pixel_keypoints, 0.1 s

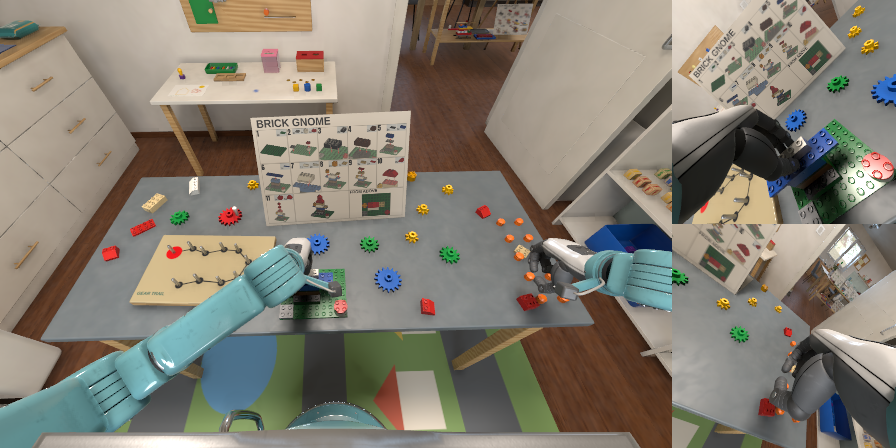R 401 108 539, 0 62 79, 15 -78 61, 2, tips 18 34 106, 18 60 108, 6 43 74. L -72 109 599, 1 61 79, 3 79 -61, 13, tips 15 -33 124, 25 -61 125, 8 -61 125. Base. Head 0 52. Camera 632, 0 -62 -78

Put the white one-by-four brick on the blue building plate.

R738528500698583504694572497t500501499i500499500m500500501 L461527500467583496468559503t500501500i500499500m500498500 B500500500
